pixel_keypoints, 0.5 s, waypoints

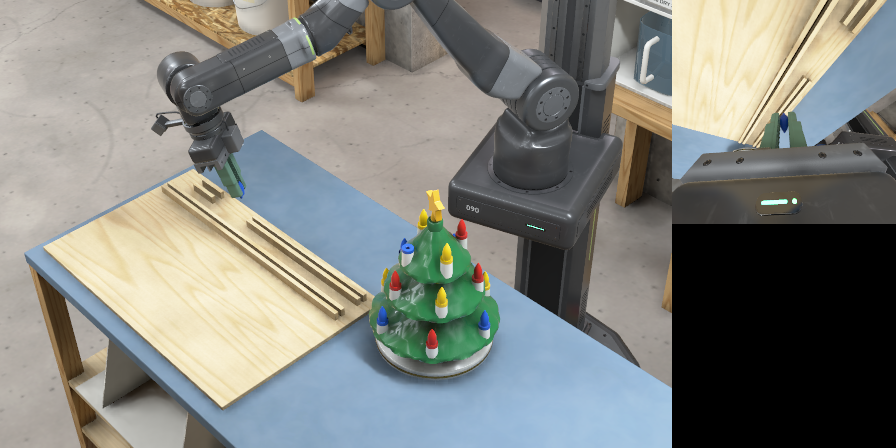R -173 -65 1946, 34 77 54, 22 -62 75, 12. Base. Camera 1298, -4 -78 -63

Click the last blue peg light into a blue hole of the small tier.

R441385416472474424471463421 B500500500
